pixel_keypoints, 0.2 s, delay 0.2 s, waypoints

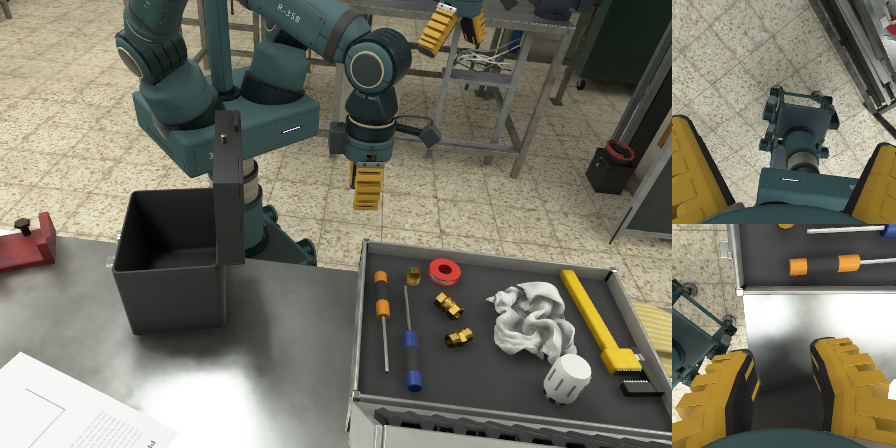R 40 -50 716, -7 79 61, 8 61 -79, 38. L 203 -312 841, -7 76 64, -77 37 -52, 87. Camera 1537, 7 -76 -64

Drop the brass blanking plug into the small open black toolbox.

R594432575573513560589542571 L629135500592246498632230502
